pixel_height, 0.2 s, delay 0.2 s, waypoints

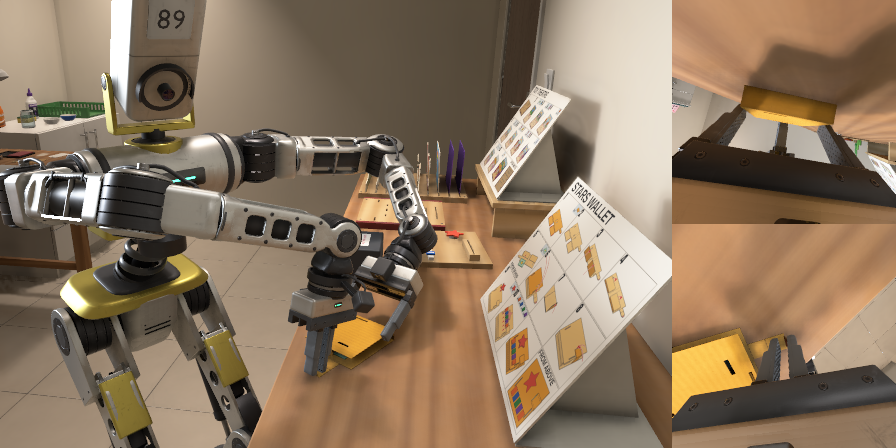R -26 490 747, -14 98 -17, -63 -22 -74, 12. L 51 476 859, -53 57 -63, 76 -1 -65, 99. Base. Camera 505, 0 32 95, 100 -1 0

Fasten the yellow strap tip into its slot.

R318366010503500498488 L361322027501499500495 B500500500
